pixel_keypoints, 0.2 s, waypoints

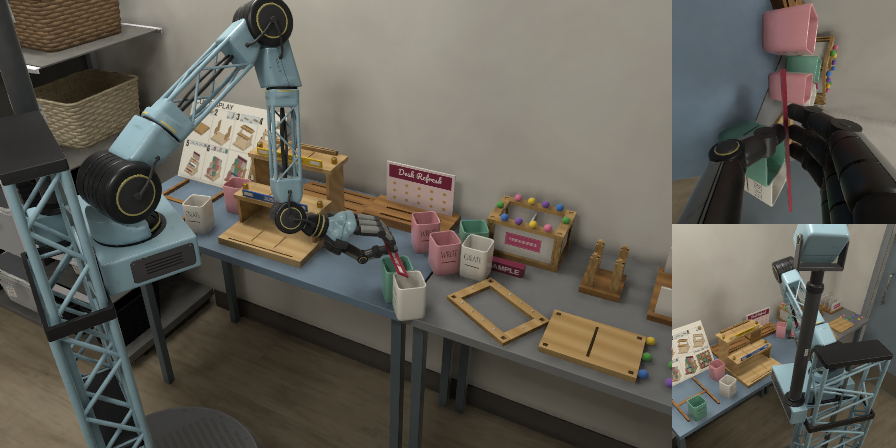R 129 60 1621, 90 29 31, 41 -81 -43, 0, tips 0 -9 174, 30 10 178, 0 13 178, -30 17 178. Base. Camera 1020, -3 -85 -52

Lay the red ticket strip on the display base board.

R508502498545530498549522499t500518490i500487494m500486494r500486494 B500500500
